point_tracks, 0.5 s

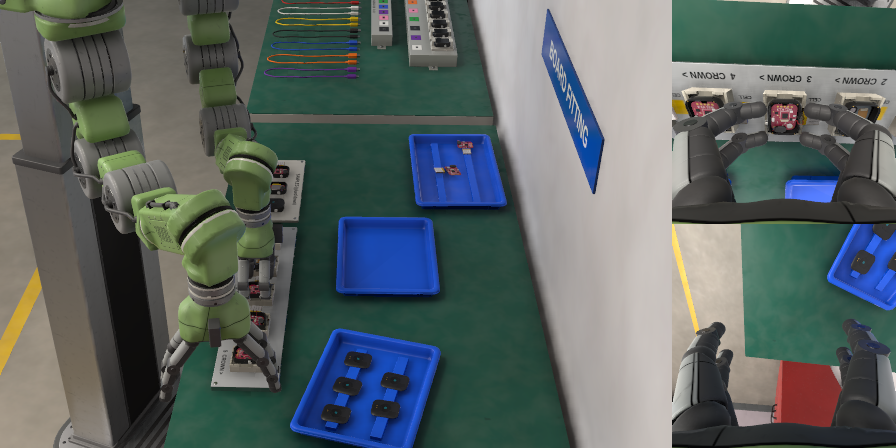R -159 213 1298, 0 83 55, 99 -7 11, 126, tips 18 -74 147, 18 74 147, -18 74 147, -18 -74 147. L -142 115 1723, 0 83 55, 2 -55 83, 36, tips 18 27 130, 18 -25 130, -18 -26 131, -18 26 131. Base. Camera 1883, 0 -83 -55
0: (213.1, 310.0, 1.231)
1: (165.3, 383.0, 1.290)
2: (272.5, 373.8, 1.305)
3: (0.018, -0.074, 0.147)
4: (0.018, 0.074, 0.147)
5: (-0.018, 0.074, 0.147)
6: (-0.018, -0.074, 0.147)
10: (253.8, 231.8, 1.657)
11: (258.6, 277.2, 1.746)
12: (255.8, 296.0, 1.699)
13: (0.018, 0.027, 0.130)
14: (0.018, -0.025, 0.130)
15: (-0.018, -0.026, 0.131)
16: (-0.018, 0.026, 0.131)
base: (0.000, 0.000, 0.000)

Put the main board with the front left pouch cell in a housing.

10: (254.0, 228.5, 1.653)
11: (258.8, 273.7, 1.744)
12: (255.8, 293.4, 1.695)
13: (0.018, 0.028, 0.130)
14: (0.018, -0.027, 0.130)
15: (-0.018, -0.028, 0.130)
16: (-0.018, 0.028, 0.131)
